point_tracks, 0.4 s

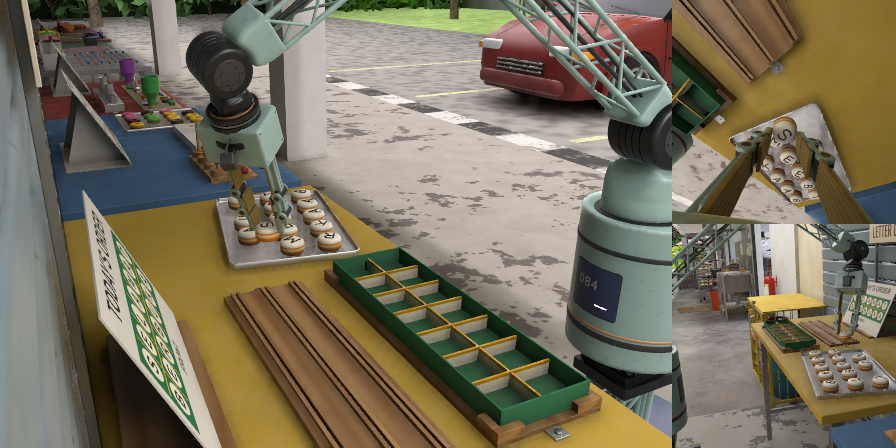R -134 -13 1233, 15 70 70, -94 -12 32, 48. Camera 532, -1 -93 -36
0: (251.4, 169.3, 1.150)
1: (282.0, 218.2, 1.222)
2: (250.7, 214.1, 1.244)

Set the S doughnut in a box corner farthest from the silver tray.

0: (282.2, 182.3, 1.072)
1: (313.5, 233.5, 1.144)
2: (279.7, 229.1, 1.167)
